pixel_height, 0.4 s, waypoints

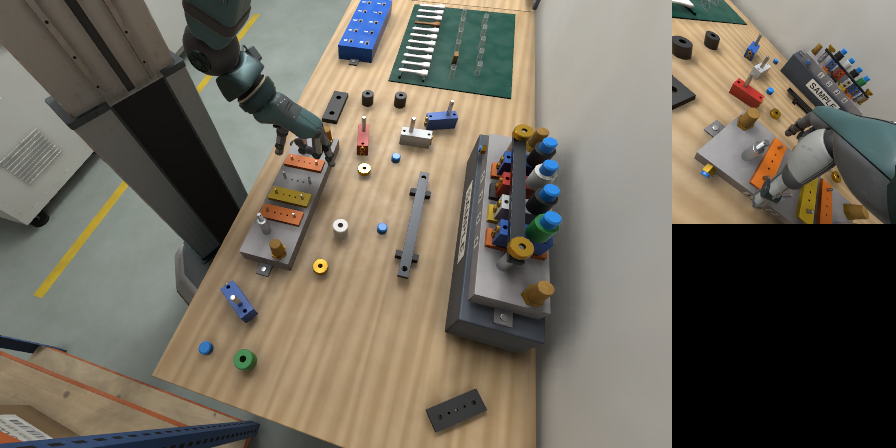R -83 467 430, -3 100 1, 95 3 -30, 65, tips 15 -8 124, 15 101 125, 6 43 74. Base. Camera 524, -4 86 50, 100 5 0

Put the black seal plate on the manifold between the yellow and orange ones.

R334211071501532502501t501501500i500501500m500500500
